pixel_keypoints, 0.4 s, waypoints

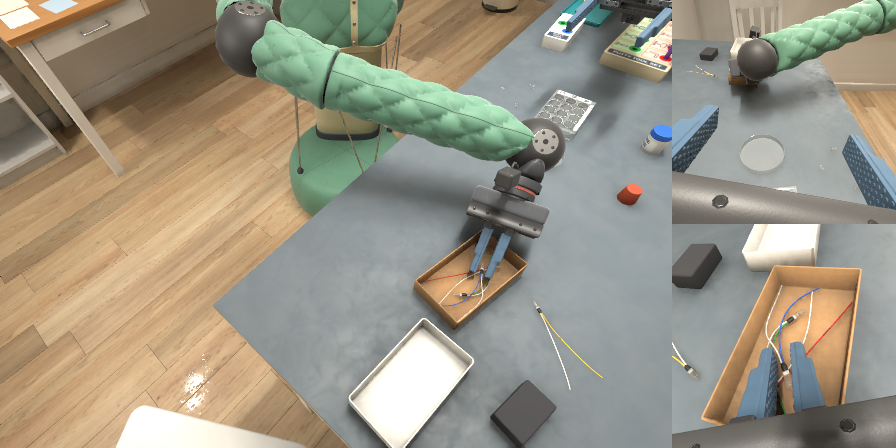R 236 71 611, -37 93 5, -87 -36 33, 13. L 478 -344 670, -71 70 -8, -59 -53 60, 110. Camera 571, -6 -59 -81

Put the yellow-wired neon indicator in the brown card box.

R675453483657565483635553484 L810147500732198500806223500
